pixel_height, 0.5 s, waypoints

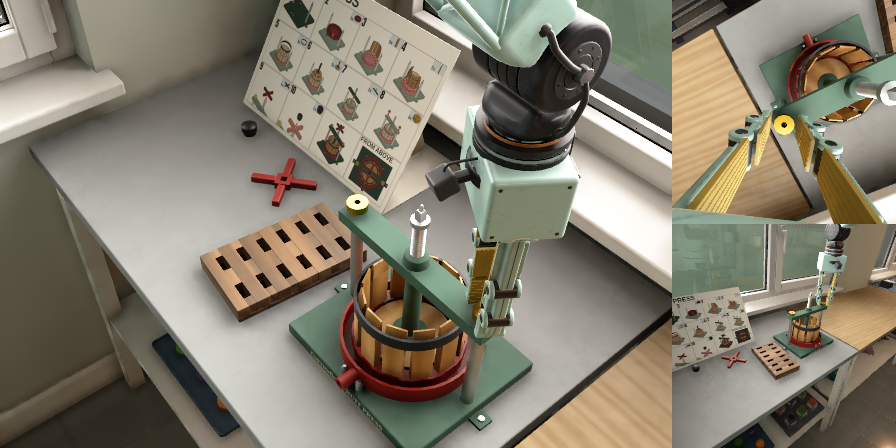R 168 684 554, 0 100 0, -7 0 100, 39. Base. Camera 906, -1 71 71, 100 1 0

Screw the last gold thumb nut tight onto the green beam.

R486303222500539500479 B500500500
